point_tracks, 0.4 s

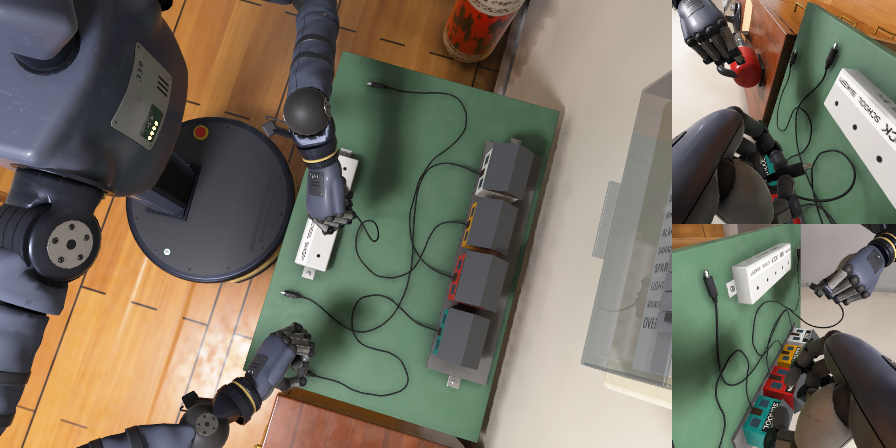R -44 231 905, 74 19 65, 12 -98 14, 11, tips 17 28 107, 17 66 108, 6 43 75, -10 40 66, -21 39 59. L 20 -16 953, 56 32 76, 32 -93 16, 1, tips 18 -35 106, 19 -56 108, 6 -45 63, -10 -43 56, -22 -42 51. Base. Camera 1062, 0 -14 -99
0: (251.1, 354.7, 0.827)
1: (308.5, 365.5, 0.902)
2: (310.8, 347.1, 0.907)
3: (0.017, 0.028, 0.107)
4: (0.017, 0.066, 0.108)
5: (0.006, 0.043, 0.075)
6: (-0.010, 0.040, 0.066)
7: (-0.021, 0.039, 0.059)
10: (306.1, 189.6, 0.861)
11: (347.8, 208.8, 0.954)
12: (344.2, 219.6, 0.951)
13: (0.018, -0.035, 0.106)
14: (0.019, -0.056, 0.108)
15: (0.006, -0.045, 0.063)
16: (-0.010, -0.043, 0.056)
17: (-0.022, -0.042, 0.051)
base: (0.000, 0.000, 0.000)

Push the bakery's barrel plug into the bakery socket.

0: (251.1, 354.8, 0.827)
1: (308.5, 365.4, 0.903)
2: (310.8, 347.2, 0.907)
5: (0.006, 0.043, 0.074)
10: (279.2, 226.7, 0.887)
11: (334.6, 246.2, 0.953)
12: (330.6, 256.5, 0.951)
13: (0.019, -0.044, 0.102)
14: (0.021, -0.047, 0.102)
15: (0.006, -0.046, 0.062)
16: (-0.010, -0.044, 0.056)
17: (-0.021, -0.042, 0.051)
